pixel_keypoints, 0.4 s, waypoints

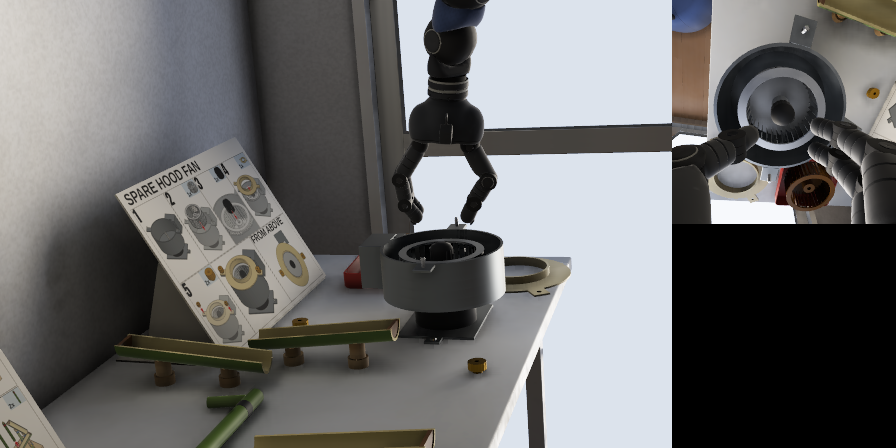R 163 -23 1717, -1 93 36, -99 -7 15, 56, tips 0 -40 176, 15 38 178, -15 39 178. Base. Camera 1412, -9 -96 -26

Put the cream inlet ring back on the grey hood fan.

R640320500655417536576422490t500463501i500537501m500537500 B500500500
